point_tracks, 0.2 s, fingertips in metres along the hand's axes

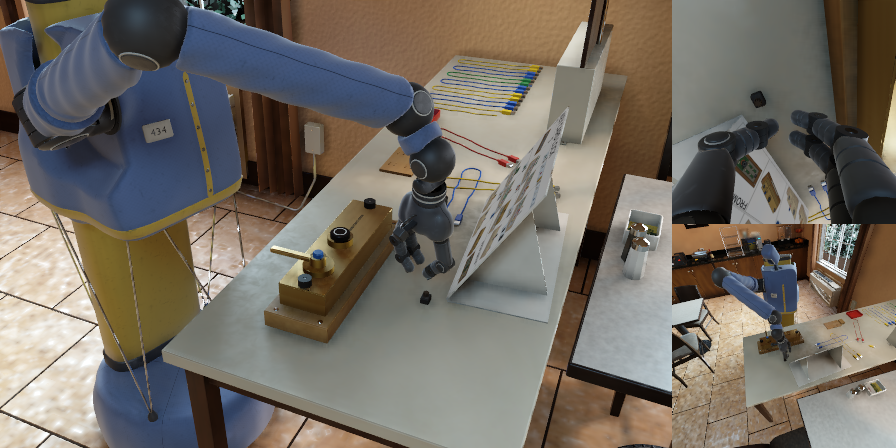R 166 79 1312, 2 71 70, -68 -51 53, 14, tips 0 -19 177, 15 18 178, -15 18 178. Base. Camera 816, -1 -85 -52
0: (425.1, 219.7, 1.227)
1: (427.0, 268.4, 1.303)
2: (414.0, 259.0, 1.321)
3 thumb: (0.000, -0.019, 0.177)
4 index: (0.015, 0.018, 0.178)
5 middle: (-0.015, 0.018, 0.178)
base: (0.000, 0.000, 0.000)

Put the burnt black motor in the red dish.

0: (430.0, 228.8, 1.219)
1: (431.3, 277.4, 1.294)
2: (418.2, 267.9, 1.312)
3 thumb: (0.000, -0.019, 0.176)
